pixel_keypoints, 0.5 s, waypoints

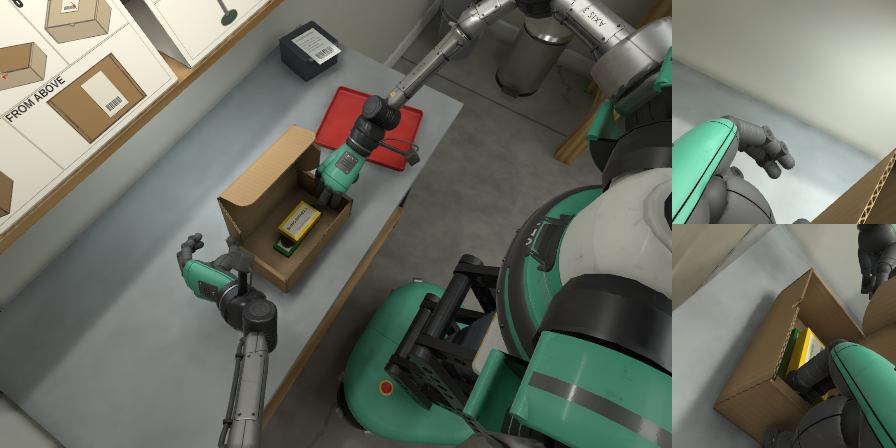R -10 -54 887, -29 45 84, -54 65 -53, 3, tips 15 31 124, 25 49 125, 5 50 124, -10 44 56, -22 41 52. L -222 34 724, -4 -53 85, 100 0 5, 45, tips 16 -18 124, 24 -78 126, 6 -78 125, -10 -40 66, -21 -39 59. Base. Camera 814, 5 -43 -90

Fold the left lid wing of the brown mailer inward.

R511422514497463510493470514t504535483i494485493m501487492r500499500l501499501 L360566523407517518372505528t499505501i500501500m500501500r500500500l499500499 B500500500
